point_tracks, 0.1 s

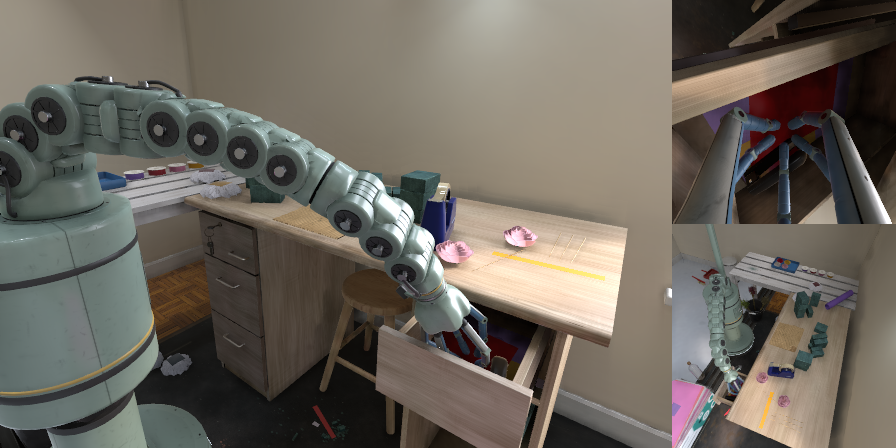R 260 263 719, 49 74 45, 84 -28 -47, 25, tips 0 -20 191, 19 -6 191, 11 14 192, -11 15 191, -19 -6 192. Camera 523, 0 -94 -34
0: (446.2, 319.1, 0.665)
1: (456.8, 358.8, 0.729)
2: (479.9, 356.4, 0.708)
3: (0.000, -0.020, 0.191)
4: (0.019, -0.006, 0.191)
5: (0.011, 0.014, 0.192)
6: (-0.011, 0.015, 0.191)
7: (-0.019, -0.006, 0.192)

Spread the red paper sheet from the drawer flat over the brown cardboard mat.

0: (444.3, 319.0, 0.666)
1: (451.9, 357.7, 0.735)
2: (480.0, 354.0, 0.711)
3: (0.000, -0.024, 0.191)
4: (0.024, -0.008, 0.191)
5: (0.014, 0.019, 0.192)
6: (-0.014, 0.019, 0.191)
7: (-0.024, -0.008, 0.192)
